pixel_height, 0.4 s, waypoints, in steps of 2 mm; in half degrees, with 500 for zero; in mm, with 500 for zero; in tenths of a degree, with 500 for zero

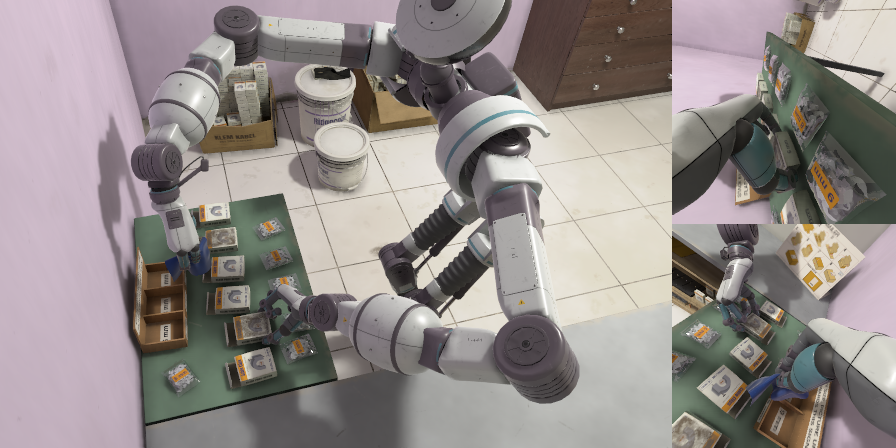R -314 1082 860, -3 99 16, 30 16 -94, 0, tips 20 49 154, 30 65 156, 5 63 154. L -138 1215 755, -69 70 -19, 27 0 -96, 39, tips 22 -16 150, 23 -98 146, 9 -54 85. Base. Camera 2036, 2 74 67, 100 -3 0

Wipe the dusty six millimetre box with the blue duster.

R210286477508503503500t503518494i500486495m501495498 L264323411500500500485t501488498i501510499m500500495 B500500500
